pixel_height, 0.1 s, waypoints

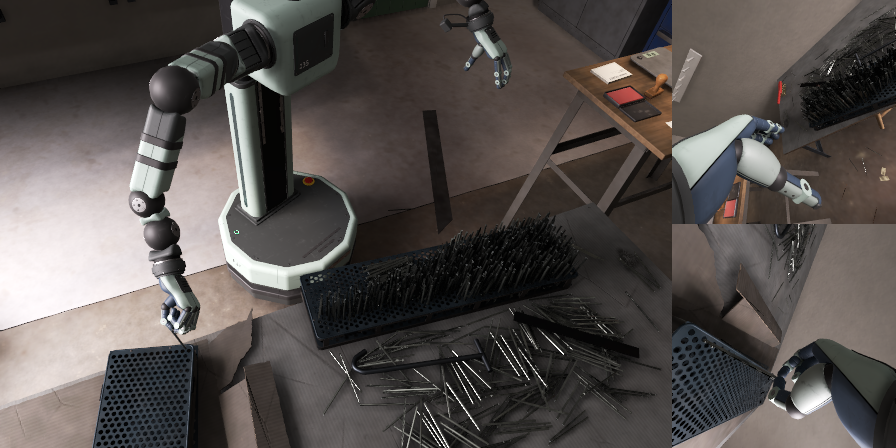R -291 965 522, -35 64 -68, 90 2 -44, 0, tips 15 32 91, 16 45 92, 6 37 57, -8 35 51. L 397 752 1134, 0 100 0, -73 0 68, 81, tips 13 10 103, 18 -89 104, 3 -89 105, -11 -90 102. Base. Camera 1161, 3 76 65, 100 -4 0

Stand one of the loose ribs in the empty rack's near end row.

R174333189500500500500t500503498i500497498m500500500r500500500 L483075409500500500500 B500500500
